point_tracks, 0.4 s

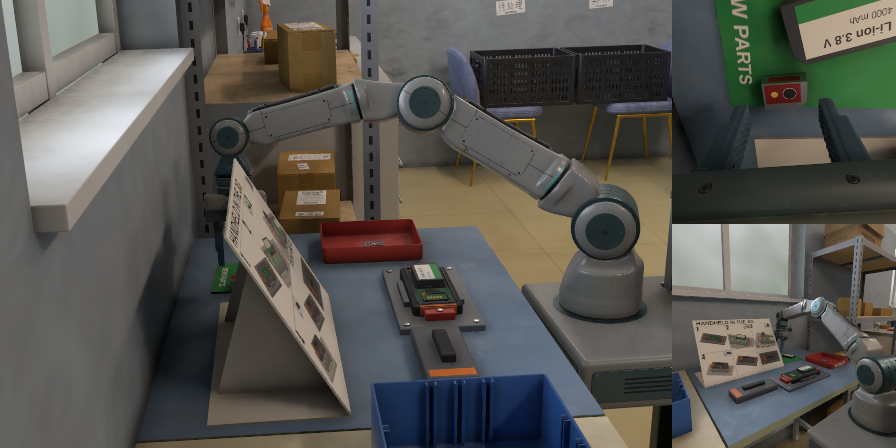R -179 63 1633, 5 99 13, 99 -7 15, 54. Base. Camera 1432, -3 -95 -31
0: (233.7, 192.3, 1.617)
1: (218.0, 258.6, 1.627)
2: (258.1, 255.4, 1.638)
base: (0.000, 0.000, 0.000)

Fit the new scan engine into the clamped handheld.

0: (234.7, 209.0, 1.624)
1: (220.6, 274.8, 1.636)
2: (258.4, 271.5, 1.646)
